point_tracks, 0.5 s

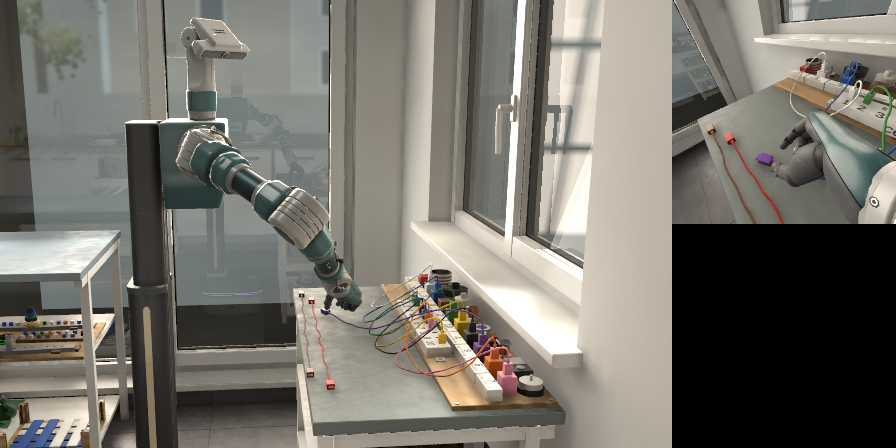R -6 220 1900, -39 61 69, 80 -16 58, 11, tips 15 28 125, 15 65 125, 6 43 74, -10 40 66, -21 39 60. Base. Camera 1434, 1 -98 -20
0: (350.4, 278.7, 1.817)
1: (328.3, 304.5, 1.891)
2: (337.4, 301.9, 1.909)
3: (0.015, 0.028, 0.125)
4: (0.015, 0.065, 0.125)
5: (0.006, 0.043, 0.074)
6: (-0.010, 0.040, 0.066)
7: (-0.021, 0.039, 0.060)
base: (0.000, 0.000, 0.000)

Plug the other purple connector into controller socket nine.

0: (343.0, 286.5, 1.836)
1: (322.8, 311.4, 1.912)
2: (332.2, 309.1, 1.929)
3: (0.015, 0.027, 0.125)
6: (-0.010, 0.040, 0.067)
7: (-0.021, 0.039, 0.059)
